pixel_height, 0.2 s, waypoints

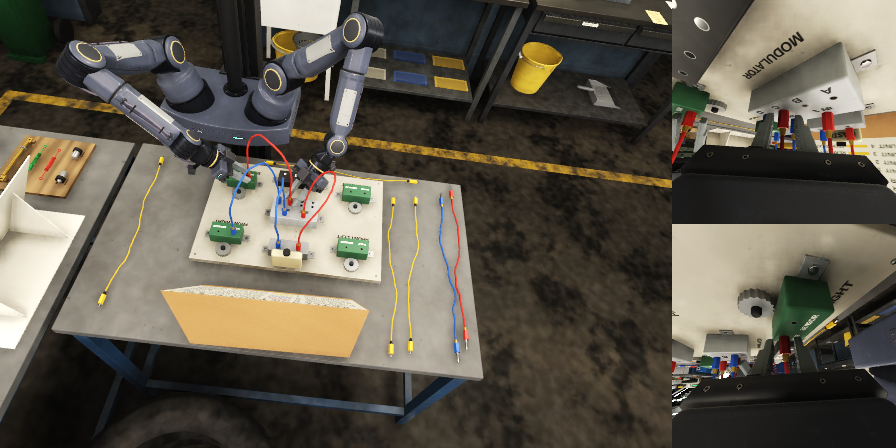R -189 1048 901, 70 70 15, -21 0 98, 28. L -30 1043 811, -54 70 -46, 64 0 -77, 28. Base. Camera 1108, 9 82 57, 99 -10 0

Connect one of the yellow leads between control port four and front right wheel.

R241173069500499501500 L293194077501500498500 B500500500
